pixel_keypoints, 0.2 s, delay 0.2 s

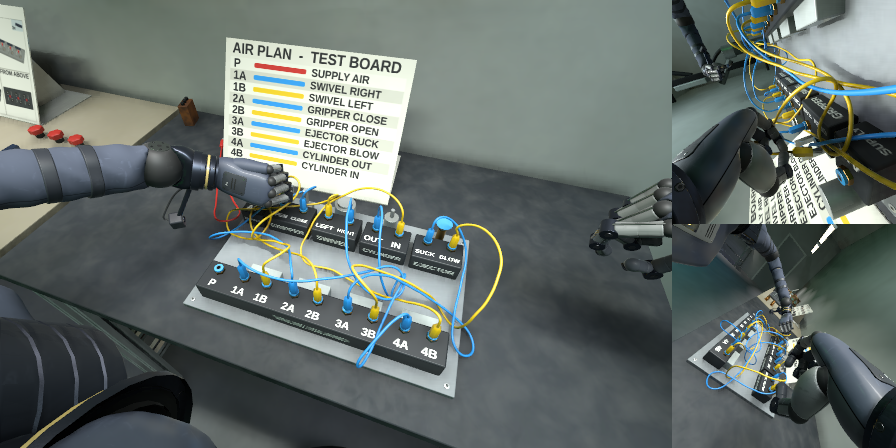R 313 41 378, -36 42 83, -88 -44 -16, 13, tips 17 27 106, 17 67 108, 6 43 74, -10 40 66, -22 39 60. L -96 -77 641, 56 -23 80, -78 -47 41, 0, tips 16 -38 107, 19 -50 108, 7 -45 63, -10 -43 55, -22 -42 50. Base. Head 26 49. Camera 527, 0 -66 -75

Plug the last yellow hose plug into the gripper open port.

R888481500778559499758543501t500500500i500500500m500500500r500500500l500500500 L402452486447435488454441488t502489493i502510493m500500500r500499500l500500500 B500500500
